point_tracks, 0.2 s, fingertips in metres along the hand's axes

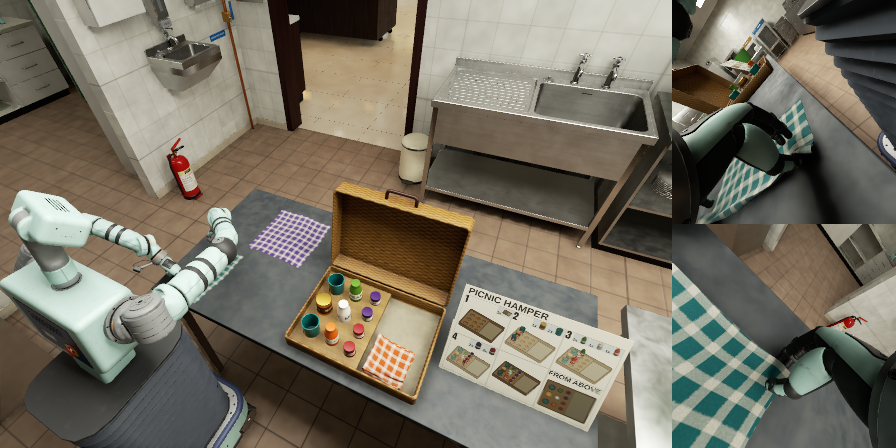R -504 99 1539, 21 77 60, -81 -21 55, 24, tips 13 21 104, 17 58 105, 4 58 105. L -608 233 1408, 22 75 62, -88 -11 45, 24, tips 13 -21 104, 18 -58 105, 3 -58 105. Base. Camera 1944, -5 -71 -70
0: (206.8, 224.5, 1.467)
1: (221.9, 247.1, 1.527)
2: (215.5, 244.6, 1.551)
3 thumb: (0.013, 0.021, 0.104)
4 index: (0.017, 0.058, 0.105)
5 middle: (0.004, 0.058, 0.105)
10: (165.9, 261.0, 1.334)
11: (177.7, 280.9, 1.418)
12: (185.4, 282.9, 1.398)
13 thumb: (0.013, -0.021, 0.104)
14 index: (0.018, -0.058, 0.105)
15 middle: (0.003, -0.058, 0.105)
base: (0.000, 0.000, 0.000)

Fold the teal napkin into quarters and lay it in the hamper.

0: (204.2, 221.2, 1.458)
1: (220.8, 244.6, 1.513)
2: (211.7, 241.1, 1.548)
3 thumb: (0.013, 0.011, 0.104)
4 index: (0.017, 0.068, 0.105)
5 middle: (0.004, 0.068, 0.105)
10: (163.0, 258.0, 1.325)
11: (173.6, 277.4, 1.415)
12: (184.5, 280.4, 1.386)
13 thumb: (0.013, -0.012, 0.104)
14 index: (0.018, -0.068, 0.105)
15 middle: (0.003, -0.068, 0.105)
